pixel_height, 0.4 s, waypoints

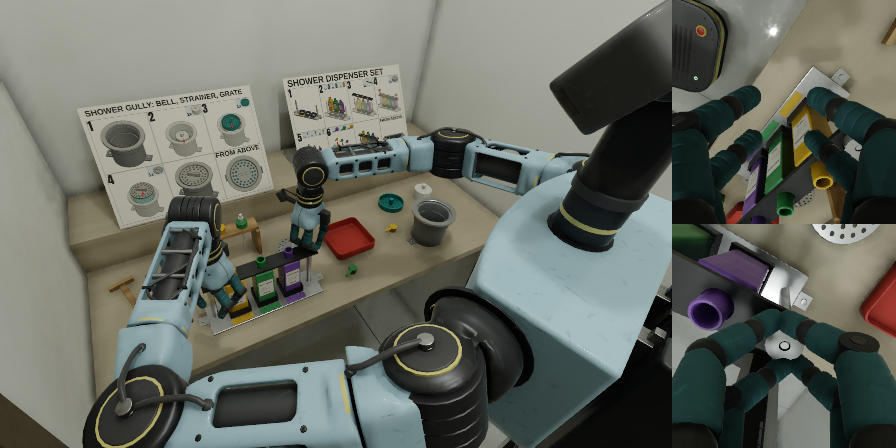R -28 634 635, 0 100 -1, 53 0 85, 0, tips 19 -8 131, 19 3 130, -19 9 132, -19 0 129. L -200 609 438, 0 100 0, -90 0 44, 31, tips 18 23 131, 19 -24 131, -19 -25 131, -19 24 131. Base. Camera 778, 4 66 75, 100 -6 0

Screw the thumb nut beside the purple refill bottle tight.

R308243145500522500500t500510496i500491495m500484493r500507496 L217300170500500500501t500500500i500500500m500500500r500500500 B500500500
